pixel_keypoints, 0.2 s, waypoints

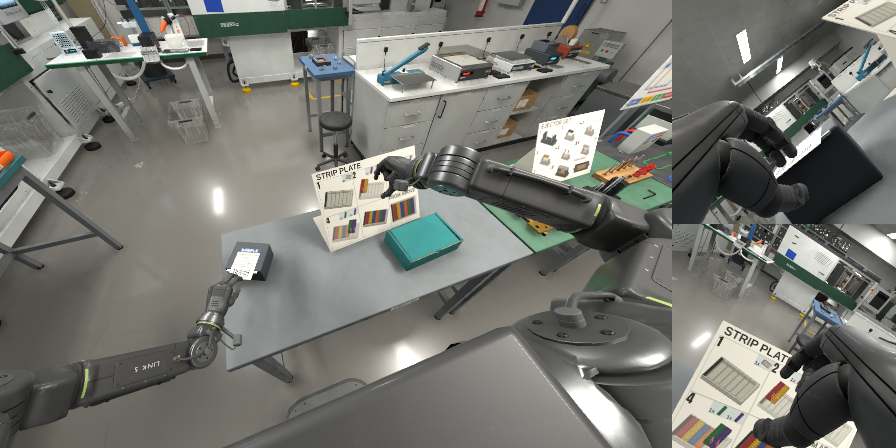R 112 -97 563, -30 44 85, -25 -89 38, 28, tips 13 11 105, 13 67 105, 5 36 63, -8 34 55, -18 32 50. L -302 189 689, 5 -11 99, -5 99 11, 24, tips 12 -21 104, 20 -57 105, 6 -57 105, -8 -34 56, -18 -33 50. Base. Head -19 50. Camera 728, 0 -64 -77

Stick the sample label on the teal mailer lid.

R571390502546451504541432499i500500500m500500500r500500500l500500500 L380617500402602501401578499t500500500i500500500m500500500r500500500l500501499 B503510499
